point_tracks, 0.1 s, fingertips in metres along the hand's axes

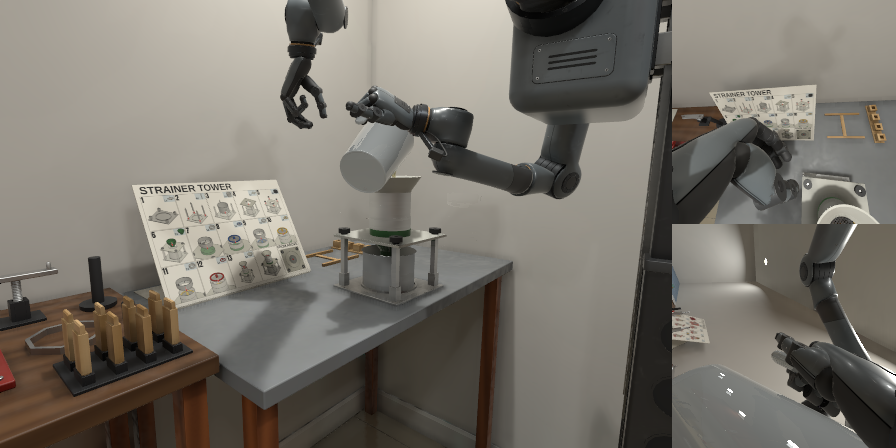R 20 -206 797, -88 29 37, -46 -71 -53, 0, tips 68 96 78, 25 45 62, 6 43 53, -14 42 48. L -52 -258 942, 54 81 22, 83 -48 -28, 26, tips 17 -25 123, 25 -67 125, 6 -68 124, -13 -40 66. Base. Camera 312, 0 -99 -15
0: (399.6, 99.2, 0.752)
1: (346.6, 127.0, 0.802)
2: (342.3, 118.7, 0.792)
3 thumb: (0.068, 0.096, 0.078)
4 index: (0.025, 0.045, 0.062)
5 middle: (0.006, 0.043, 0.053)
6 ring: (-0.014, 0.042, 0.048)
10: (285.4, 72.7, 0.915)
11: (321.2, 111.6, 0.936)
12: (305.9, 122.1, 0.949)
13 thumb: (0.017, -0.025, 0.123)
14 index: (0.025, -0.067, 0.125)
15 middle: (0.006, -0.068, 0.124)
16 ring: (-0.013, -0.040, 0.066)
base: (0.000, 0.000, 0.000)

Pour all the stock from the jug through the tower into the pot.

0: (400.5, 98.2, 0.753)
1: (347.5, 126.2, 0.803)
2: (343.2, 117.9, 0.792)
3 thumb: (0.066, 0.095, 0.079)
4 index: (0.025, 0.046, 0.059)
5 middle: (0.006, 0.047, 0.052)
6 ring: (-0.014, 0.044, 0.047)
10: (285.6, 72.5, 0.915)
11: (321.4, 111.5, 0.935)
12: (306.1, 122.0, 0.948)
14 index: (0.026, -0.068, 0.125)
15 middle: (0.006, -0.068, 0.125)
